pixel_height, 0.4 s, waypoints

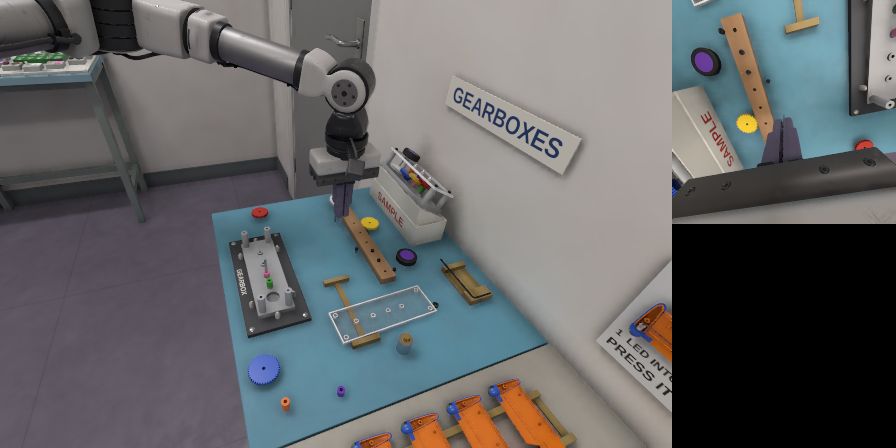R 30 380 513, 0 100 0, -93 0 -36, 2. Base. Camera 444, 3 63 78, 100 -5 0

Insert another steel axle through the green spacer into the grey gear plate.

R288238086500500500498
